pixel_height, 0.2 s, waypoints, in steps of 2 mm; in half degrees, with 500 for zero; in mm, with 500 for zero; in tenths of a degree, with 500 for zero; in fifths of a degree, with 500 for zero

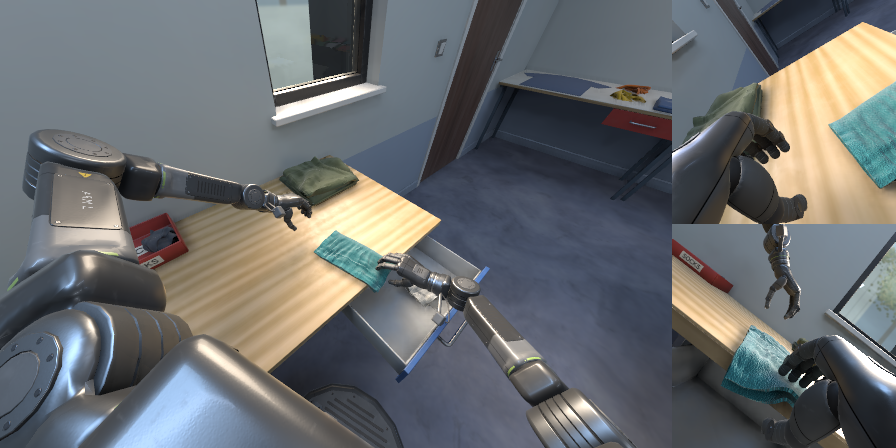R 161 641 389, -54 75 38, -62 -66 43, 52, tips 15 14 124, 21 80 125, 4 81 125, -12 80 121, -27 83 109. L -123 553 550, 21 98 5, -63 17 -76, 52, tips 15 -13 124, 21 -80 125, 4 -80 125, -13 -80 121, -27 -83 109. Base. Head 28 45. Camera 1441, 0 72 69, 100 0 0

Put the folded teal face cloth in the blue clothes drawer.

R385273401501500501505t500496500i500502500m500503500r500504500l500504500 L300220444500500500501t500500500i500500500m500500500r500500500l500500500 B500500500
